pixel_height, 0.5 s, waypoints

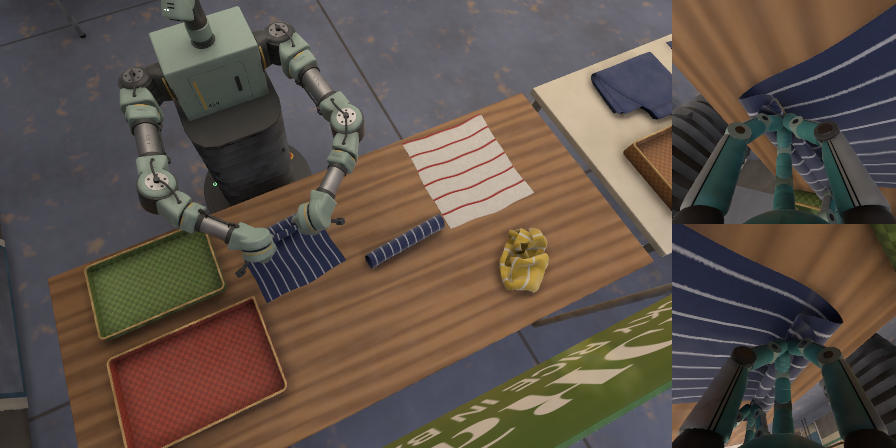R -226 1156 379, -12 96 26, -42 -29 86, 0, tips 0 -3 146, 5 9 147, -7 2 141. L -86 1155 471, -15 94 32, 45 35 -82, 1, tips 0 6 147, 5 -7 145, -10 -5 145. Base. Camera 1203, 0 93 37, 100 -1 0

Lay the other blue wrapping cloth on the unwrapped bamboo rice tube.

R261248047500500500514t500485499i510500499m491507505 L307221048500500500509t500511499i510498500m495497500 B500500500
